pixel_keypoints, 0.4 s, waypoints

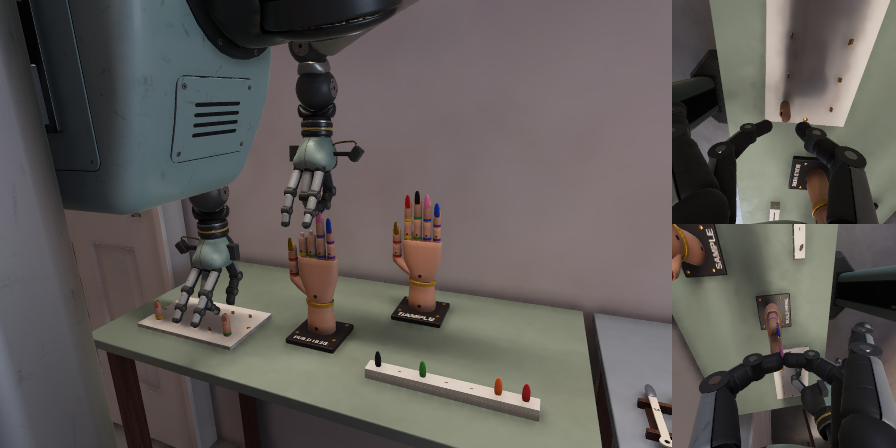R -36 -19 821, 0 99 17, -43 15 -89, 0, tips 0 -9 128, 23 83 143, 0 6 130, -23 78 145. L -234 162 880, 5 96 27, 43 -27 86, 26, tips 0 23 145, 23 -102 129, 0 -21 146, -23 -103 129. Base. Camera 473, -5 -96 -27

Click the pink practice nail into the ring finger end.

R480388501483481500478483500t500520484i500505496m500469471r500500500 L380534501393609497380621504t500500500i500501501m500500500r500500500 B500500500
